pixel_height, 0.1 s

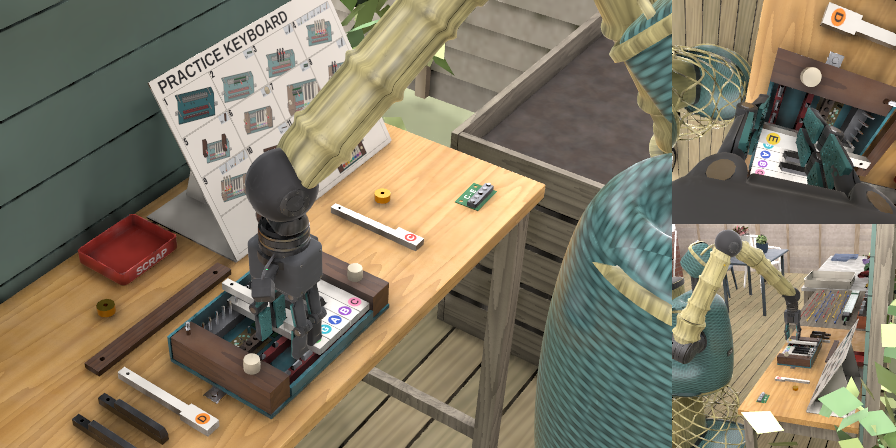R -61 966 1035, 1 100 0, -80 1 59, 47. Camera 1049, 0 61 79, 100 0 0

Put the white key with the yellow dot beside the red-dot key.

R301305095500500500490
